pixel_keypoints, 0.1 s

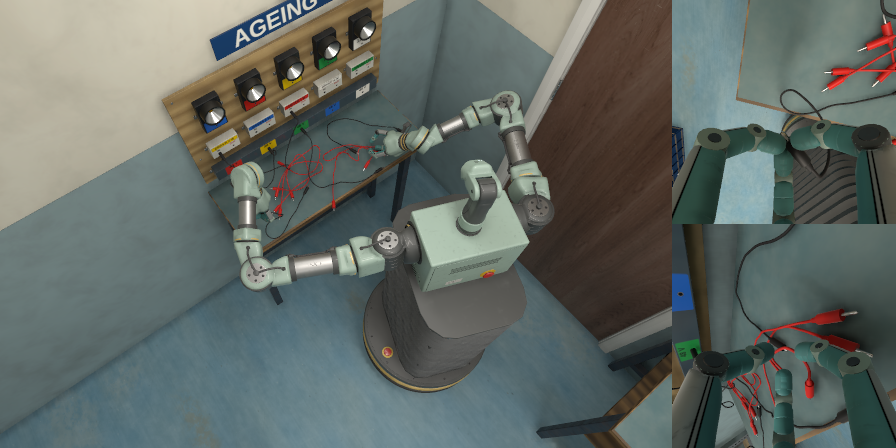R 144 -295 1759, -63 -5 77, 29 91 29, 24, tips 0 -19 147, 17 11 146, -18 10 147. L -247 -26 1544, 3 45 89, 15 -88 44, 5, tips 0 15 131, 6 -4 131, -8 -5 132. Base. Camera 2298, -3 -45 -89

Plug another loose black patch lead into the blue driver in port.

R566390481539379474541391477t500500500i499499500m500500500 L430441514436466511434472515t500482484i498514493m509515487 B500500500
